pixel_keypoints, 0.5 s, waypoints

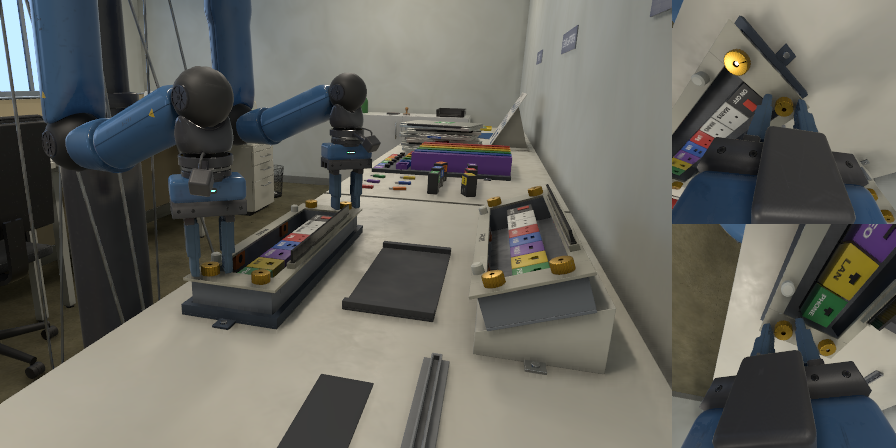R -172 55 708, -2 96 27, 94 -8 34, 33. L 20 -45 1075, -2 96 27, 93 -8 35, 34. Base. Camera 1118, 2 -96 -27

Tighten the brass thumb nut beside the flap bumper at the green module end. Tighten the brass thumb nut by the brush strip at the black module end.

R370429500361562494387553506 L511380499515464503501467496 B500500500
